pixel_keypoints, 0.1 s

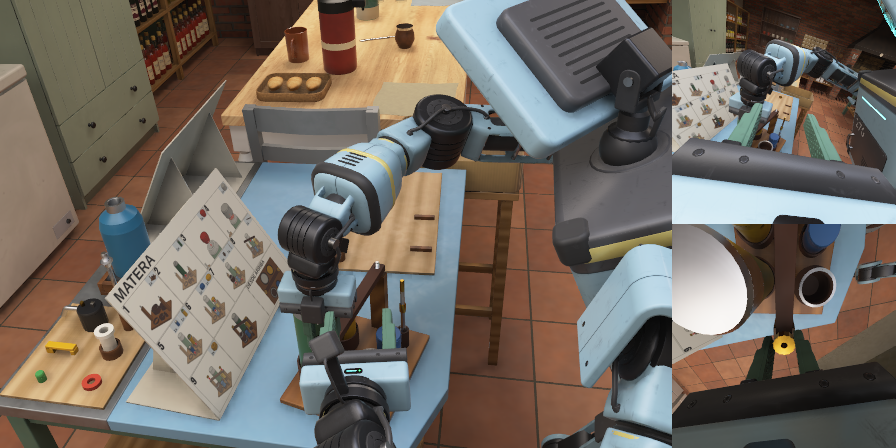R -20 185 1015, 8 82 57, 98 5 -20, 27. L 27 117 753, 6 -51 86, 99 -7 -11, 57. Base. Camera 909, -8 -82 -57

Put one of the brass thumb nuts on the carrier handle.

R480585501470669502504674500 L518757500 B500500500
